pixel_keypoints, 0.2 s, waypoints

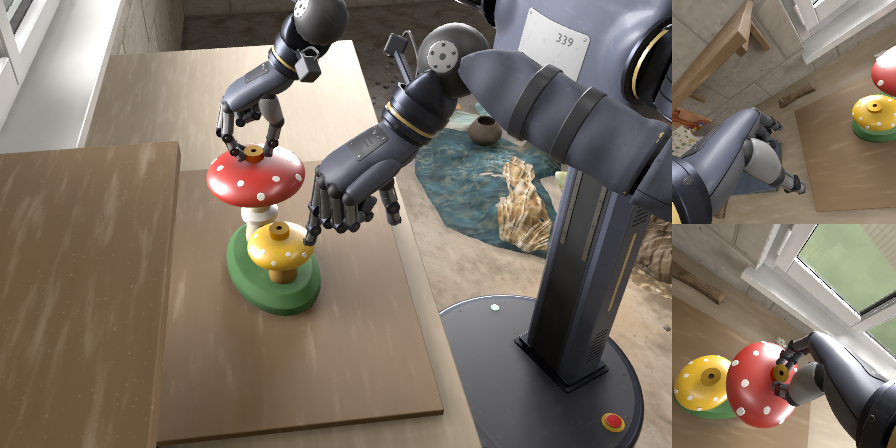R -122 -110 1040, 1 78 62, -100 3 -3, 22, tips 14 28 124, 24 65 125, 6 64 125, -10 43 56, -22 42 51. L 17 2 809, 1 77 64, 94 -22 25, 62, tips 15 7 124, 15 -97 126, 6 -43 74, -10 -40 66, -22 -39 60. Base. Camera 793, -1 -77 -64

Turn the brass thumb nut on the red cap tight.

R409279498425390496408388502t503511498i499495499m500496499r500500500l501499500 L514369499547488501478513499t500500500i499497499m499500500l500500499 B500500500
